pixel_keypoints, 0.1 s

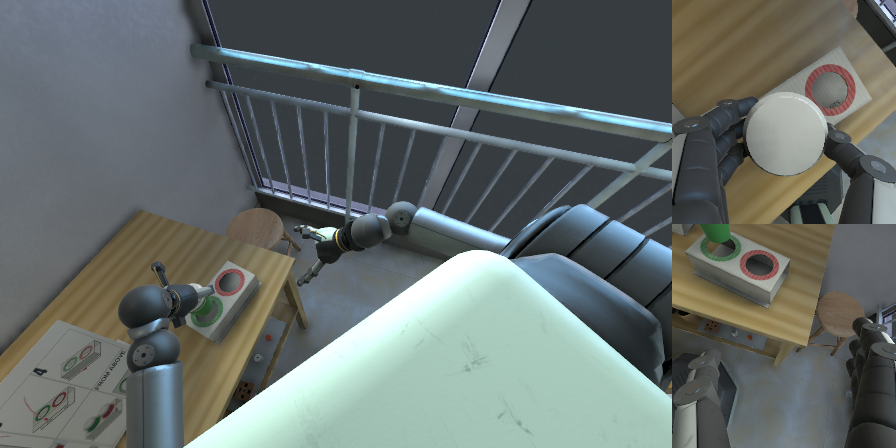R -91 86 760, -70 30 65, -1 -91 41, 126, tips 0 -75 145, 23 74 147, 0 74 147, -23 74 147. L -373 194 703, -17 21 96, 90 -35 24, 61, tips 0 42 145, 23 -33 147, 0 -37 146, -23 -31 146. Base. Camera 841, 0 -57 -82

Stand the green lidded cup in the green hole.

R496528499465582501468511497t500500500i500500500m500500500r500500500 L343621536372608528347624533t500489499i500507499m500507499r500506499
